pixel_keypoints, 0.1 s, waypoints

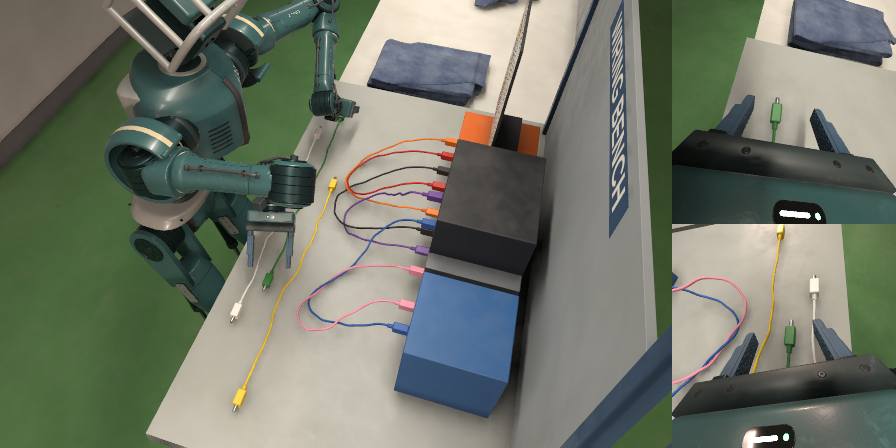R -157 91 1371, -5 100 -4, -100 -4 2, 77. L 20 -354 1750, 26 -17 95, 94 28 -21, 78. Base. Camera 1166, 3 -65 -76

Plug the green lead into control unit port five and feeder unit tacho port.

R435481501452558500411556500 L494321500521329500491317500 B500500500
